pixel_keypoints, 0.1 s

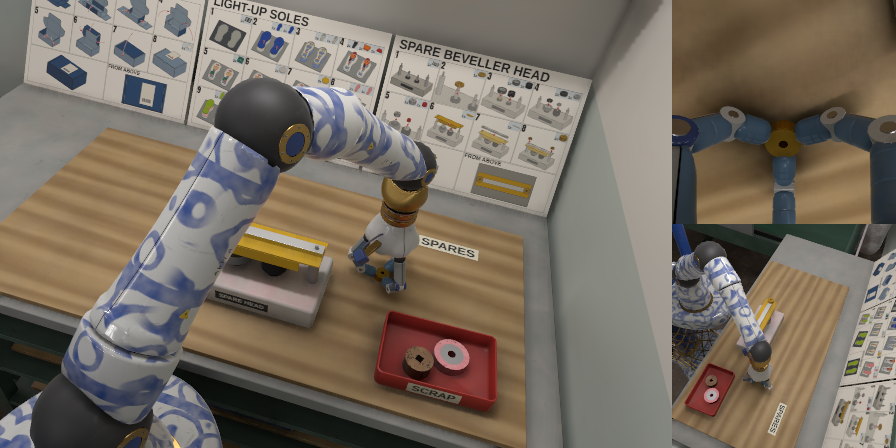R 83 96 962, -12 73 67, -33 -67 67, 21, tips 0 -19 131, 16 8 131, -15 9 131. Base. Camera 721, 13 -73 -67

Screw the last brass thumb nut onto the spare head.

R557506500546584505542569495t500505497i491496495m508495495 B500500500
